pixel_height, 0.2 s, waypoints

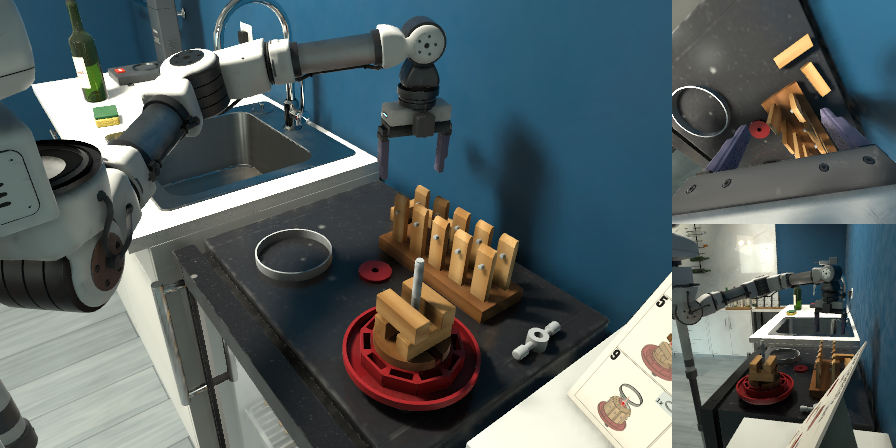R 137 406 826, 0 100 -1, 97 0 25, 98. Base. Camera 568, 0 54 84, 100 0 0

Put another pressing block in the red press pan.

R411164139501475501500 B500499500
